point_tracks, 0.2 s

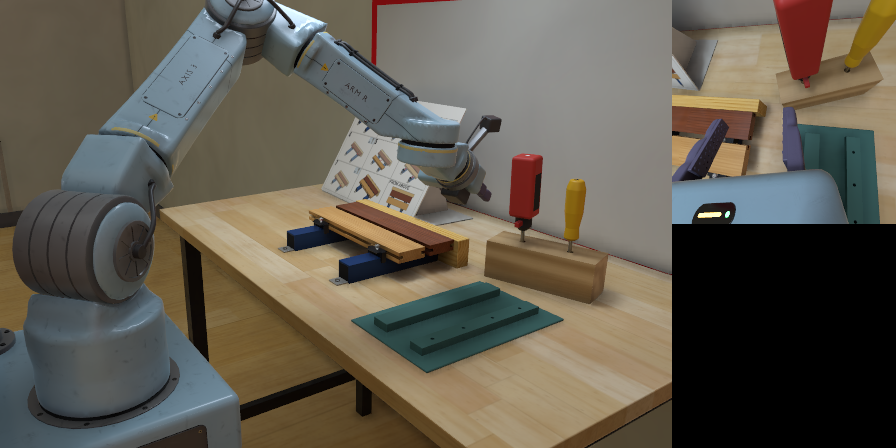R 245 -50 1009, 58 36 73, 72 19 -67, 68. Base. Camera 431, 0 -95 -31
0: (449.4, 162.2, 0.921)
1: (458.6, 189.0, 1.038)
2: (504.8, 197.2, 0.979)
base: (0.000, 0.000, 0.000)

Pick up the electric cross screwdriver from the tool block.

0: (484.9, 151.5, 0.900)
1: (486.5, 179.6, 1.019)
2: (536.8, 186.5, 0.964)
